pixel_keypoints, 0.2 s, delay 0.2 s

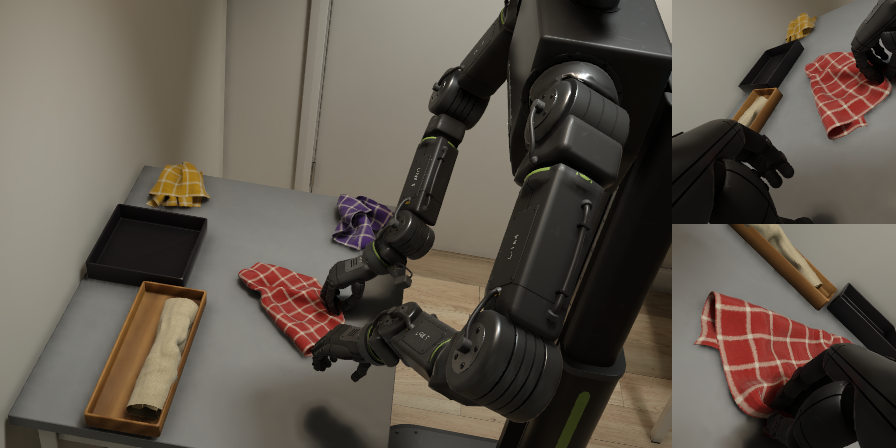R 9 157 1556, -14 80 58, -99 -11 -8, 0, tips 14 37 102, 17 48 104, 4 50 104, -11 46 102, -23 47 92. L 12 225 1320, -14 72 68, 78 50 -38, 34, tips 13 -16 104, 18 -62 105, 3 -63 105, -11 -64 102, -23 -65 92. Base. Camera 1111, 11 -77 -63

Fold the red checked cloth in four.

R513550500509625500499623500t501512494i500492497m500496499l500501500 L518638500521727499492696501t500500500i500499500m500500500r500500500l500500500 B500500500
